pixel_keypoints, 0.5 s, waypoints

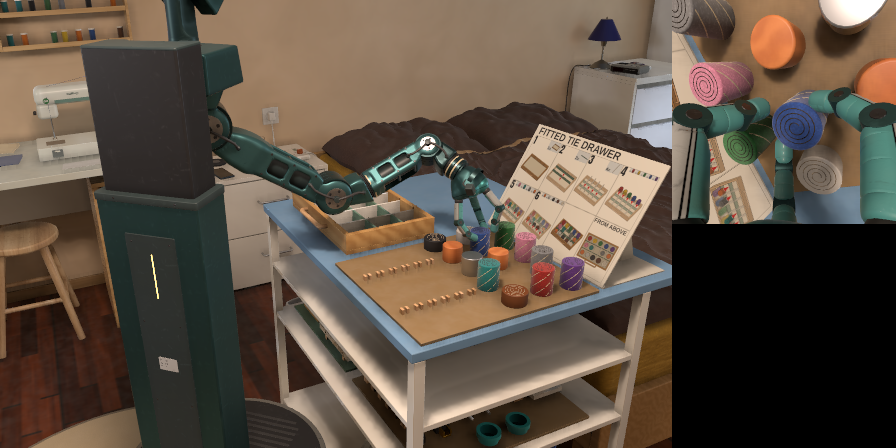R 364 15 1597, 37 92 12, -72 20 66, 44, tips 0 -23 149, 29 17 152, -29 17 152. Base. Camera 724, -3 -92 -39

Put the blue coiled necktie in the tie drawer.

R625405495650470499634476492t500503499i482490493m518490493 B500500500
